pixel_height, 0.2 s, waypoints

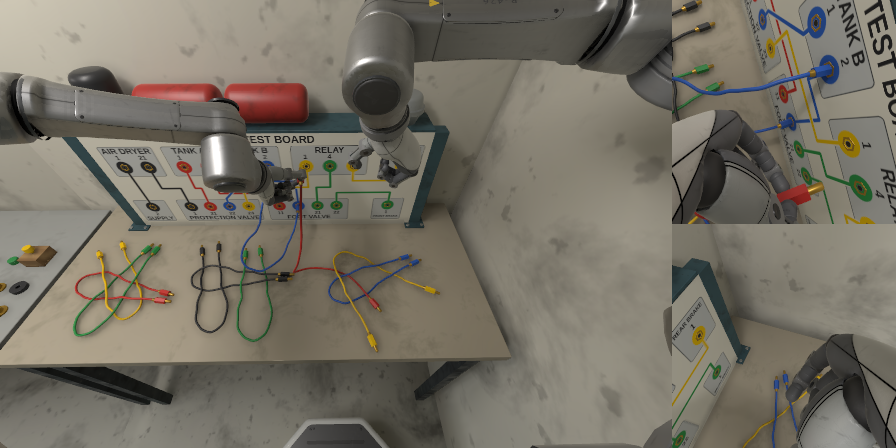R 75 300 420, -36 83 43, 92 39 2, 36, tips 13 14 126, 16 86 127, 7 47 80, -11 44 71. L -85 392 507, 75 34 56, 54 -80 -24, 0, tips 18 -40 123, 19 -62 124, 7 -49 68, -11 -47 60. Base. Head -1 47. Camera 703, 0 74 68, 100 0 0

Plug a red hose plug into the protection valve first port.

R374171402503496501491t502507496i501493496m500500500r500500500 L300179311t504467481i507530478m500500500r500501500 B500500500
